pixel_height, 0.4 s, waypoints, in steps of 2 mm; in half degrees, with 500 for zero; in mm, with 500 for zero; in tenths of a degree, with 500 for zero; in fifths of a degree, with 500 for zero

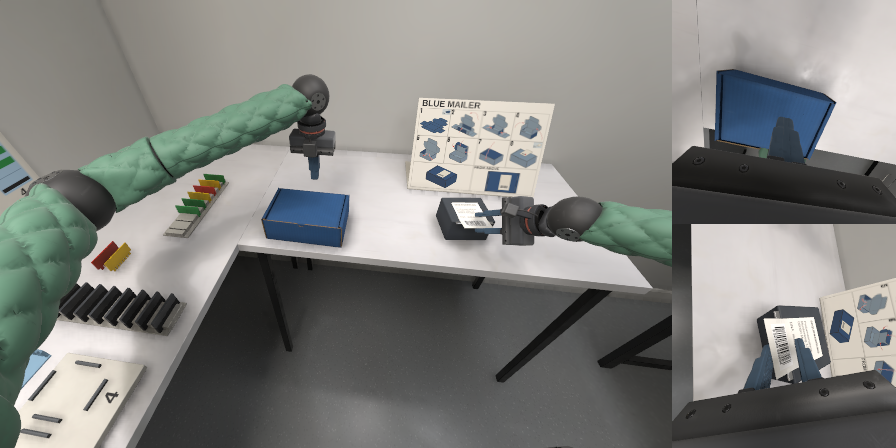R 383 498 541, -41 64 65, 1 -71 70, 30. L -60 425 662, 0 100 0, 99 0 -14, 0. Base. Head -7 42. Camera 1385, 0 68 73, 100 0 0

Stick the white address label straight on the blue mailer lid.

R481218450500500500479 L314173480 B500500500 E500500
